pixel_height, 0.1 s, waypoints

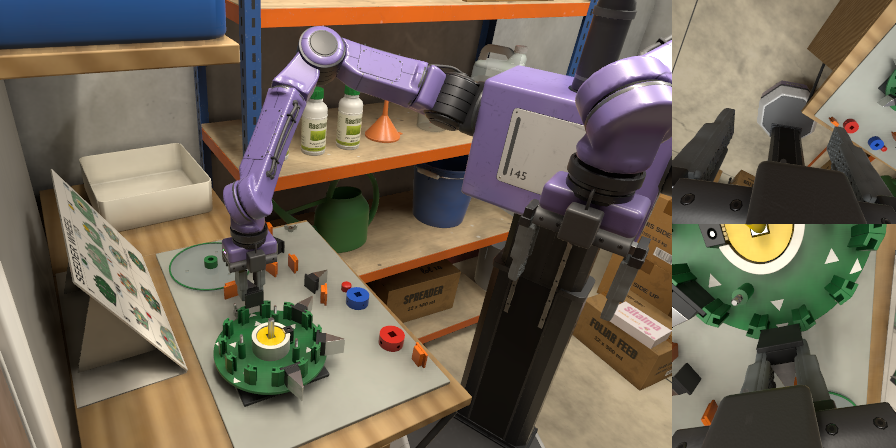R -127 667 820, 0 100 0, -88 0 -47, 24. L 282 348 467, 0 100 0, -79 0 61, 94. Base. Camera 770, 4 52 85, 100 -7 0

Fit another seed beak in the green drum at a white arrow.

R249292095500500500476 L562285422 B501500500
